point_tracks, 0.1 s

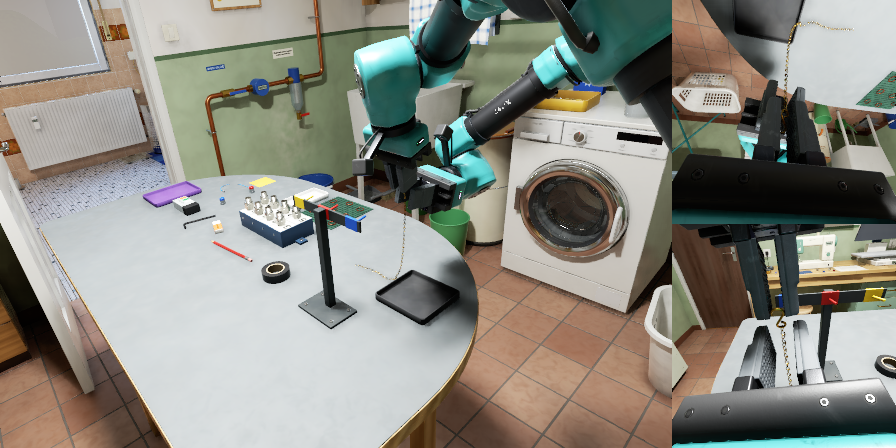R 129 -51 760, -77 24 -59, -64 -40 66, 21. L 115 -76 730, 24 74 63, -69 -33 64, 10. Camera 512, -9 -89 -45
0: (448.7, 181.6, 0.831)
1: (416.5, 198.2, 0.746)
2: (399.2, 190.0, 0.773)
10: (391.1, 115.4, 0.654)
11: (395.2, 176.1, 0.740)
12: (409.2, 180.6, 0.720)

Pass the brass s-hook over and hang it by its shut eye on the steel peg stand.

0: (447.7, 181.6, 0.828)
1: (414.7, 198.6, 0.744)
2: (397.6, 190.2, 0.771)
10: (391.0, 115.5, 0.654)
11: (395.6, 176.2, 0.739)
12: (408.6, 180.5, 0.721)
